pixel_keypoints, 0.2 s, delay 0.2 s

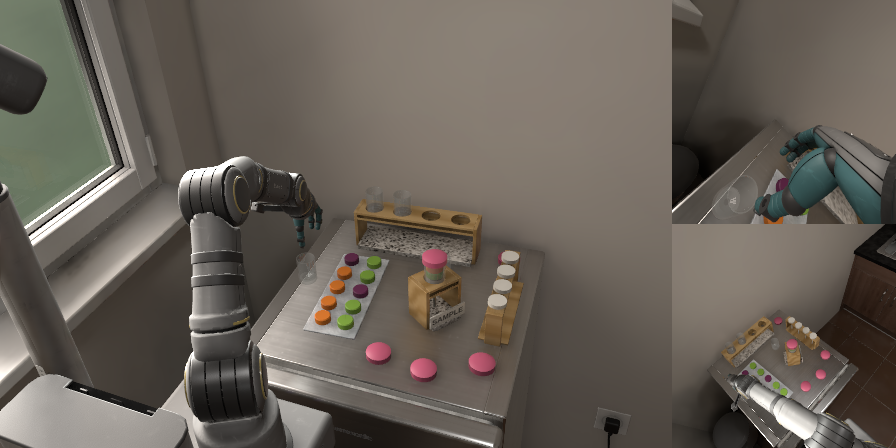R -63 22 1403, 5 81 59, 33 -57 75, 57, tips 13 4 104, 18 74 105, 3 74 105. Base. Camera 906, -8 -83 -55

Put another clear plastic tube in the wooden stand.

R460467511461549505471519508t500499500i500501500m500500500 B500500500
